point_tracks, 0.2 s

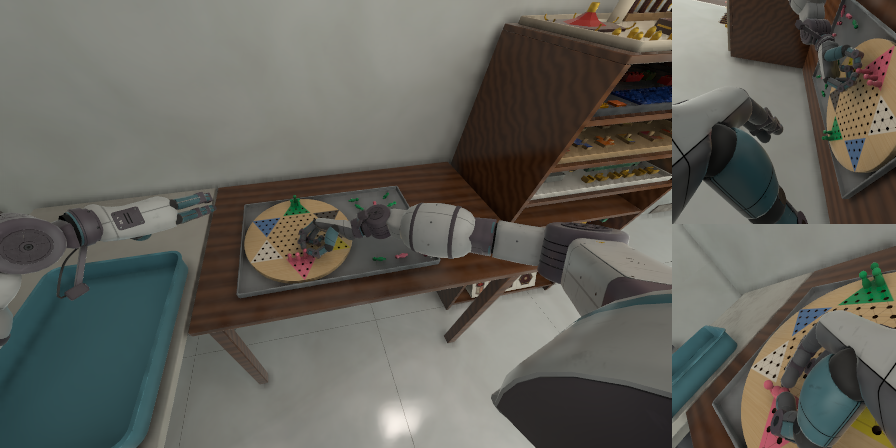R -98 88 783, -67 74 -11, -65 -51 56, 0, tips 24 44 134, 27 71 136, 9 56 79. L -373 -17 593, -10 -9 99, -92 38 -6, 119, tips 21 14 152, 30 -130 154, 6 -130 154. Base. Camera 684, 0 -69 -72
0: (329.5, 222.8, 0.797)
1: (305.8, 252.6, 0.778)
2: (302.1, 249.0, 0.789)
3: (0.024, 0.044, 0.134)
4: (0.027, 0.071, 0.136)
5: (0.009, 0.056, 0.079)
10: (146.2, 219.4, 0.475)
11: (150.5, 226.8, 0.589)
12: (206.6, 204.7, 0.598)
13: (0.021, 0.014, 0.152)
14: (0.030, -0.130, 0.154)
15: (0.006, -0.130, 0.154)
base: (0.000, 0.000, 0.000)

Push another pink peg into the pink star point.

0: (329.5, 223.2, 0.798)
1: (305.8, 253.0, 0.779)
2: (302.1, 249.4, 0.790)
3: (0.025, 0.049, 0.132)
4: (0.028, 0.066, 0.133)
13: (0.021, 0.013, 0.152)
